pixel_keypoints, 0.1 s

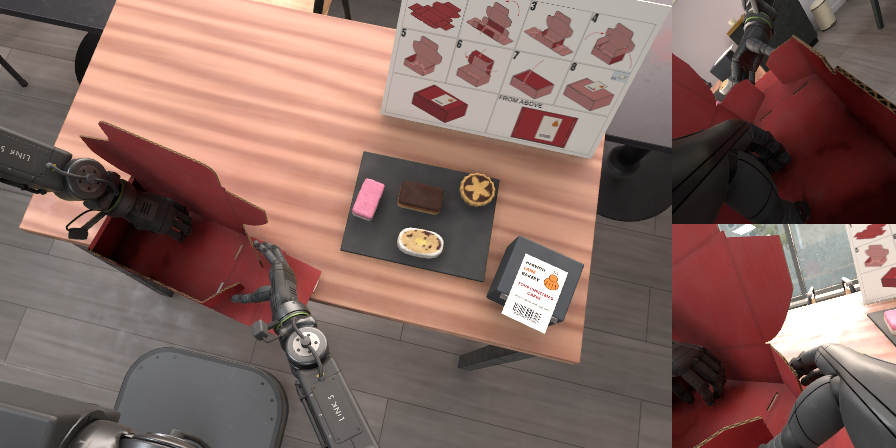R -156 85 988, -80 -15 58, 34 -91 24, 81, tips 13 -11 103, 17 91 103, 3 90 105, -10 90 102, -24 87 86. L -314 16 1042, 1 30 96, -97 -23 8, 40, tips 13 -12 104, 18 -65 105, 3 -66 105, -10 -66 102, -23 -68 92. Base. Camera 1812, -1 -30 -95

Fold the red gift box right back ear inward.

R441589497381605503406527503t500500500i500499501m500500500r500500500l500501500 L312484511318509509346519510t501495500i500495501m500499501r500500500l500500500 B500500500
